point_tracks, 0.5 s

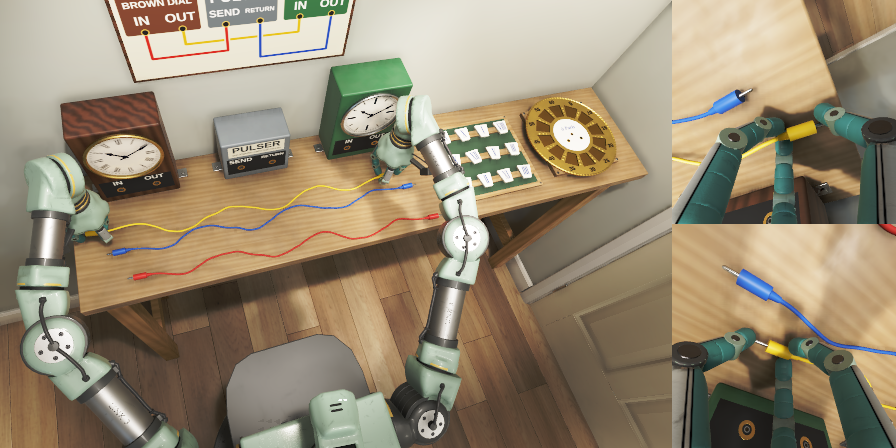R 122 -130 1176, -18 43 88, -93 23 -30, 29, tips 0 -39 147, 13 7 149, -12 6 149. L -518 19 1004, -13 41 90, -93 25 -25, 23, tips 0 41 147, 7 -4 147, -7 -4 147. Base. Camera 995, 14 -43 -89
0: (396.6, 145.7, 1.070)
1: (390.9, 170.9, 1.184)
2: (373.9, 174.6, 1.169)
3: (0.000, -0.039, 0.147)
4: (0.013, 0.007, 0.149)
5: (-0.012, 0.006, 0.149)
10: (79.1, 207.6, 0.896)
11: (89.4, 234.4, 0.999)
12: (110.0, 229.4, 1.010)
13: (0.000, 0.041, 0.147)
14: (0.007, -0.004, 0.147)
15: (-0.007, -0.004, 0.147)
base: (0.000, 0.000, 0.000)

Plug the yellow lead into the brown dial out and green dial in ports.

0: (396.4, 146.3, 1.074)
1: (388.2, 172.0, 1.185)
2: (376.5, 174.6, 1.175)
4: (0.009, 0.006, 0.148)
5: (-0.007, 0.006, 0.148)
10: (101.3, 203.0, 0.910)
11: (90.6, 232.0, 0.993)
12: (111.1, 229.8, 1.013)
13: (0.000, 0.039, 0.147)
14: (0.007, -0.004, 0.146)
15: (-0.006, -0.004, 0.147)
